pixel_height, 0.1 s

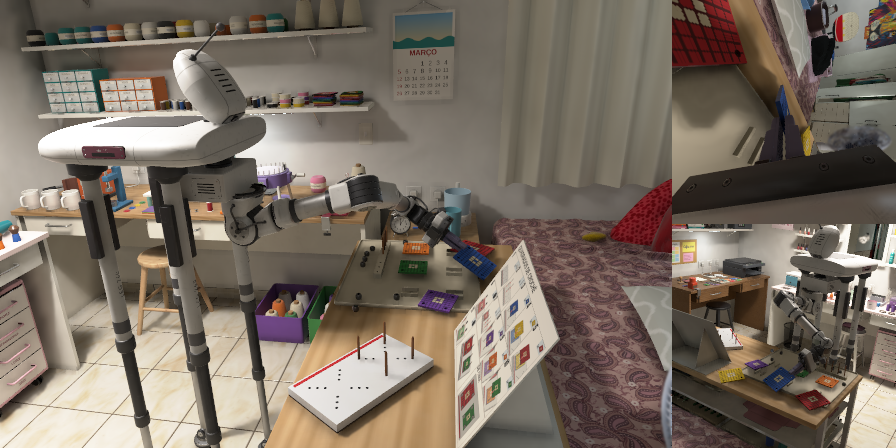R 373 642 1492, 72 48 -50, 40 -87 -28, 6. Base. Camera 723, -2 34 94, 100 5 0

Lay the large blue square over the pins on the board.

R461243095500500500499 B500500500
